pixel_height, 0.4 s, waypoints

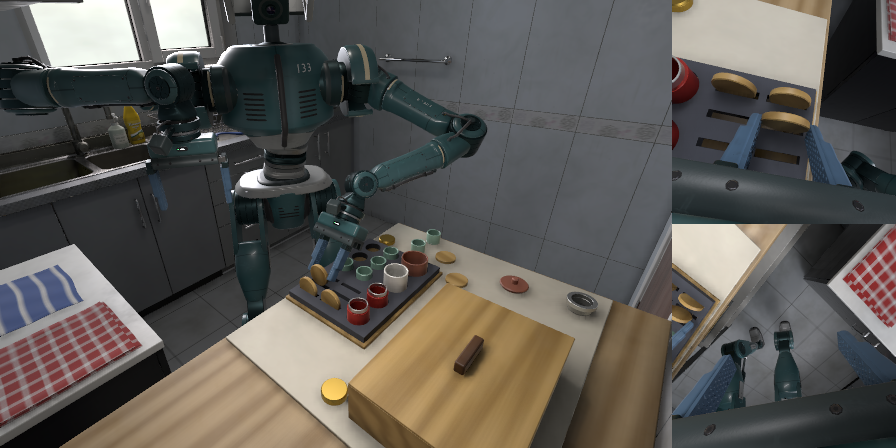R -277 288 636, 0 100 0, -98 0 -22, 110. L -41 473 648, -42 77 -48, -74 1 67, 48. Base. Camera 534, -1 48 88, 100 3 0

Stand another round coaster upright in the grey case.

L322273052500500500494 B500500500
